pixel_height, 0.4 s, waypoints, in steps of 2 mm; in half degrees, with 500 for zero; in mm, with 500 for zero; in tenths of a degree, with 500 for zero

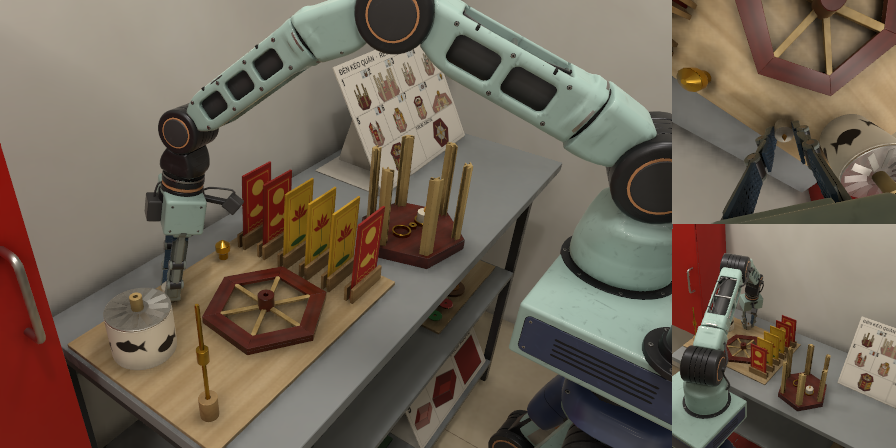R -253 641 781, -19 98 -7, 37 0 -93, 28. Base. Camera 1501, 2 55 84, 100 -4 0

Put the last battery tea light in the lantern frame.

R183223485500500500492 B500500500
